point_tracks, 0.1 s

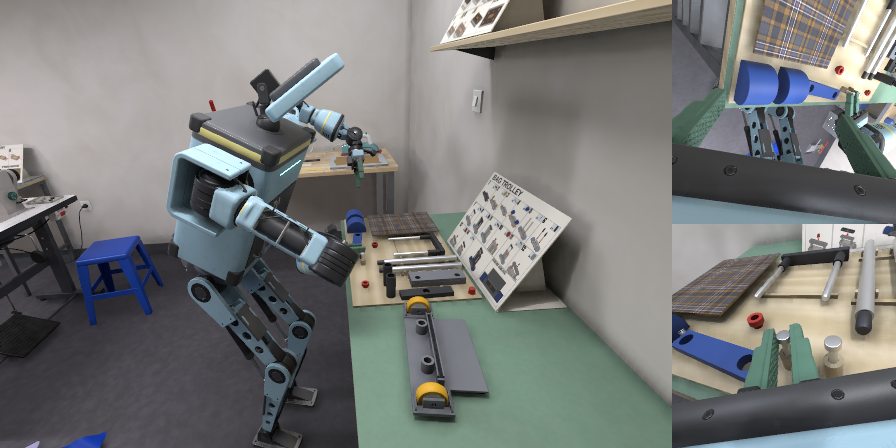R 85 85 1214, 89 -1 46, 44 34 -83, 12. L 104 -189 1513, 11 97 -20, 6 -21 -98, 110. Base. Camera 1403, -7 -91 -40
0: (328.7, 248.7, 1.159)
1: (357.0, 245.4, 1.228)
2: (361.6, 249.0, 1.201)
10: (355.5, 154.2, 1.537)
11: (360.8, 174.6, 1.449)
12: (357.2, 184.5, 1.576)
base: (0.000, 0.000, 0.000)

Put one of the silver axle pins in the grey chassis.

0: (328.6, 247.8, 1.157)
1: (357.8, 245.2, 1.221)
2: (360.7, 247.4, 1.205)
